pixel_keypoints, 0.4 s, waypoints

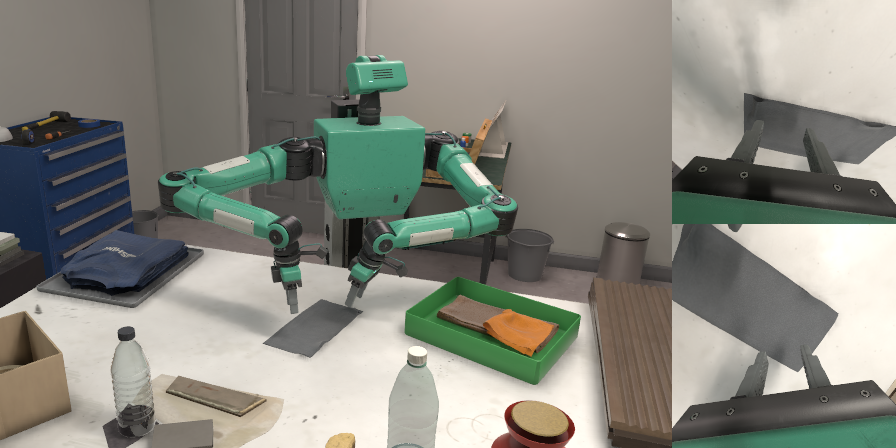R -115 213 1659, 7 93 35, 22 33 -92, 43. L 52 205 1749, -31 82 47, -46 31 -83, 53. Base. Camera 1687, 2 -94 -35

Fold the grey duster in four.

R439549530451602526449618521 L529562492509621492520605492
